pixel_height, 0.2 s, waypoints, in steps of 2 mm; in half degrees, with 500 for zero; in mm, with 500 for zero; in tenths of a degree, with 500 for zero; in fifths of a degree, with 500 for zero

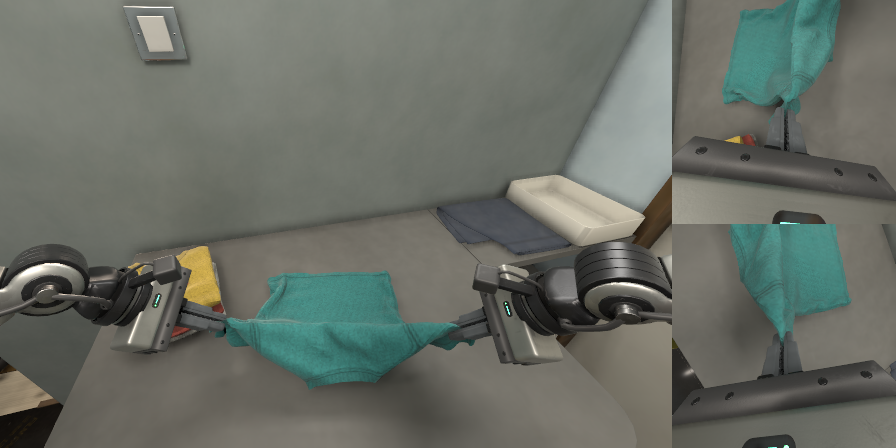R 186 379 251, -41 85 32, 0 -35 94, 3. L -191 382 269, 55 78 30, 0 35 -94, 3. Base. Head 0 35. Camera 1307, 0 58 81, 100 0 0

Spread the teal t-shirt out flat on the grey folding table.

R461356454496499502497 L211345454496500500498
